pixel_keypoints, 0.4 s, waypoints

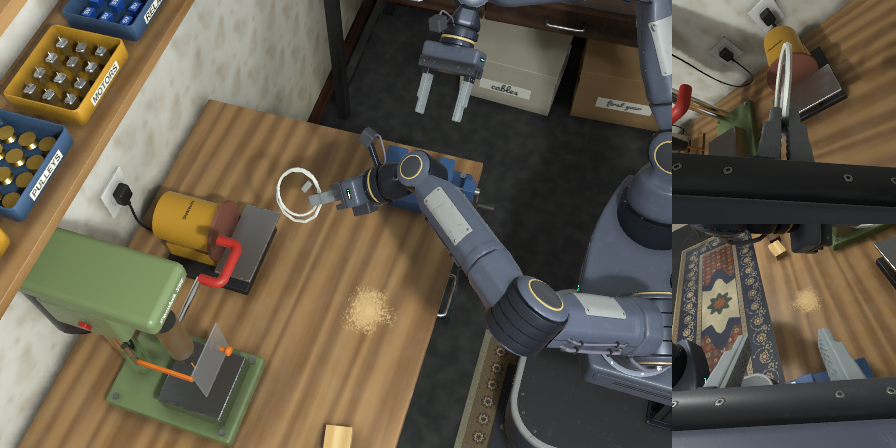R 192 -211 1419, -24 96 13, -83 -28 48, 66. L -34 -47 1406, -80 16 57, 53 -23 81, 5. Camera 1444, -8 -51 -86

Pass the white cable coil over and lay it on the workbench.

R598256512600356513564344508 L544460499498467504490466508
